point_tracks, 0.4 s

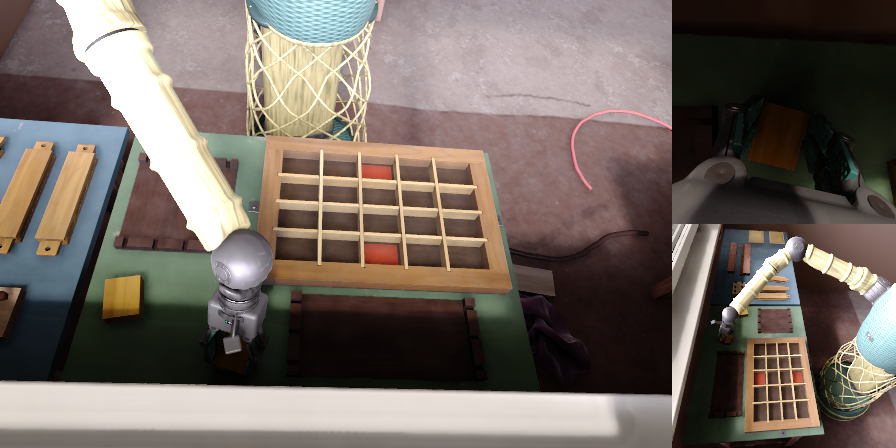R -178 225 770, -20 76 62, -95 -29 6, 63. Camera 836, 10 -50 -86
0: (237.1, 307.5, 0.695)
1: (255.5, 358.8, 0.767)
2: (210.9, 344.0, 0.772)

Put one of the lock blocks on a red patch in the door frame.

0: (236.3, 306.9, 0.692)
1: (252.6, 357.9, 0.764)
2: (212.2, 344.5, 0.768)
